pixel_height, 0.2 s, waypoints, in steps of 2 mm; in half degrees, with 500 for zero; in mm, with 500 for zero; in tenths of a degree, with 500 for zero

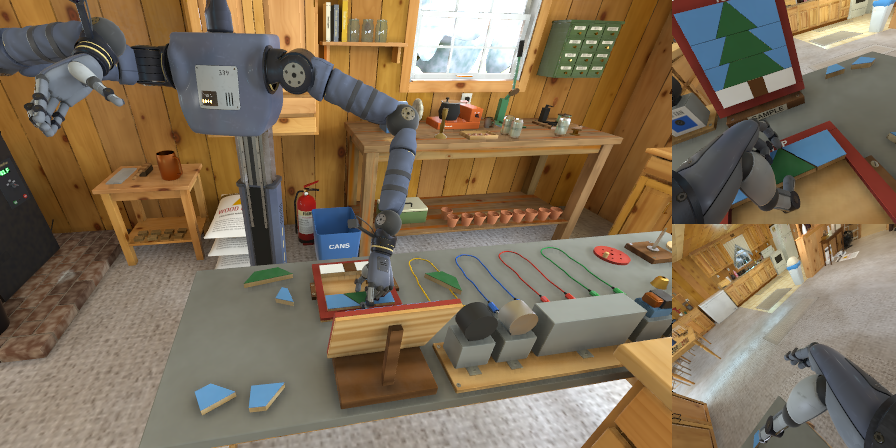R -442 117 572, 60 52 -61, -77 17 -61, 96, tips 15 -12 123, 21 106 124, 4 106 125, -13 107 122, -28 104 102. L 74 608 625, -41 91 -6, -15 0 99, 28, tips 16 -17 108, 16 -76 108, 6 -45 63, -11 -43 56, -22 -41 51. Base. Camera 1428, 1 51 86, 100 -2 0

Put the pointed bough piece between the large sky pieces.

R079109655500500500500t500500500 L358299411500500500505t499504502i499495502m500500500r500500500l501500501 B500500500
